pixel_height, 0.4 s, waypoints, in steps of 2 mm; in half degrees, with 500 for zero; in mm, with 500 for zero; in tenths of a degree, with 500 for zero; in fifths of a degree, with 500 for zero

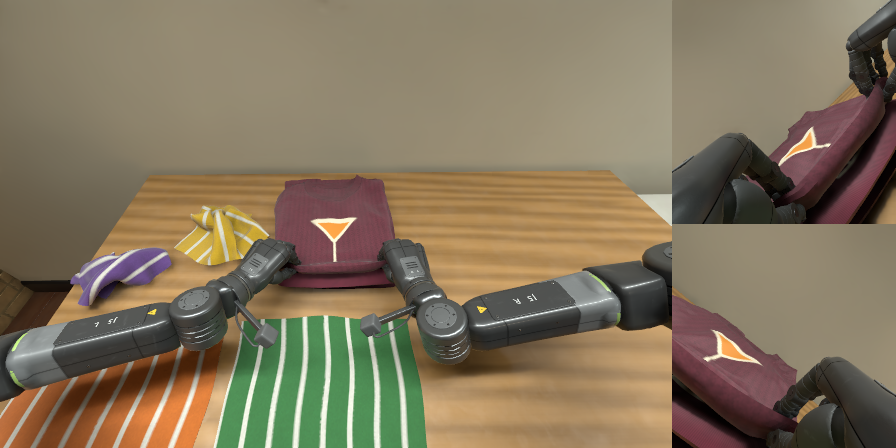R 107 502 339, -10 82 56, -15 -57 81, 3, tips 15 33 124, 23 50 126, 9 53 127, -13 48 122, -28 49 110. L -93 503 331, 28 82 49, -41 57 -71, 2, tips 20 -33 125, 22 -52 126, 5 -50 125, -13 -47 121, -28 -49 109. Base. Head 0 46. Camera 1373, 0 75 66, 100 0 0

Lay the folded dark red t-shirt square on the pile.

R384262433500499501497t504533486i496481491m496487493r500500500l500501500 L292265434499500500498t499466484i496521491m499509495r500500500l500499500 B500501500
